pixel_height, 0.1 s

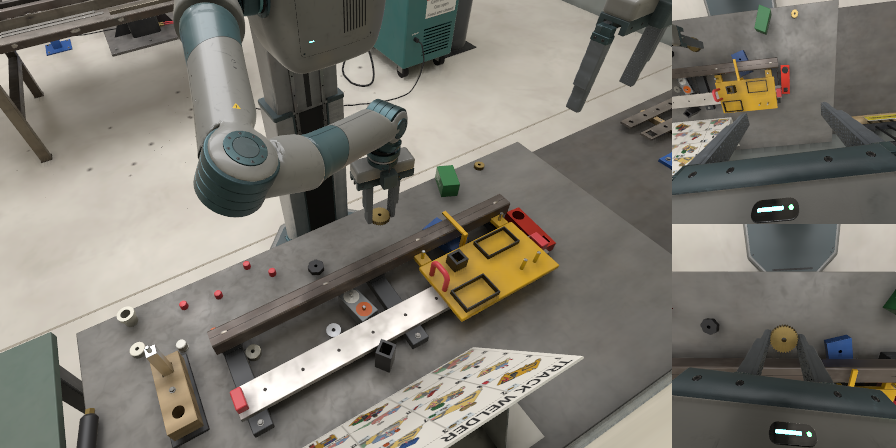R 66 733 663, -1 100 0, 94 1 34, 46. L 441 416 646, 0 100 0, 86 0 51, 128. Base. Camera 835, -4 76 65, 100 5 0

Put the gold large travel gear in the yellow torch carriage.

R406217115501511500490 L590098371500500500500 B500500500
